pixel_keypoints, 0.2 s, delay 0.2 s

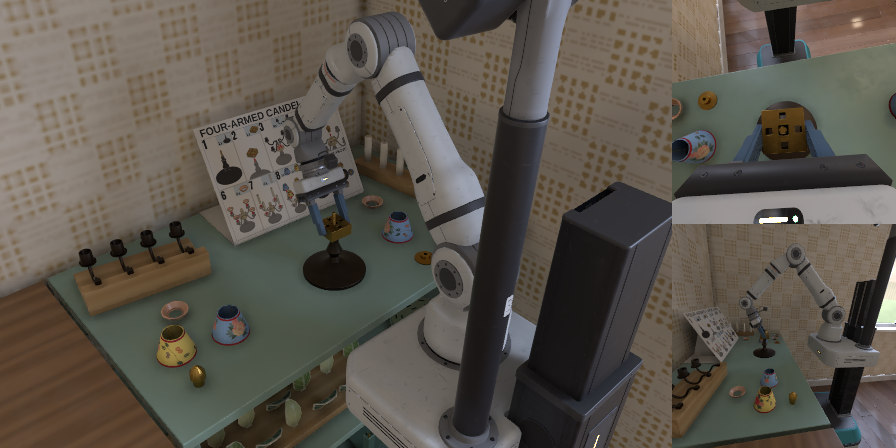R -6 2 1415, 30 94 16, -80 34 -49, 56. Base. Camera 928, -1 -83 -56

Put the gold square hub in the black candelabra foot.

R480429503508497501485511505
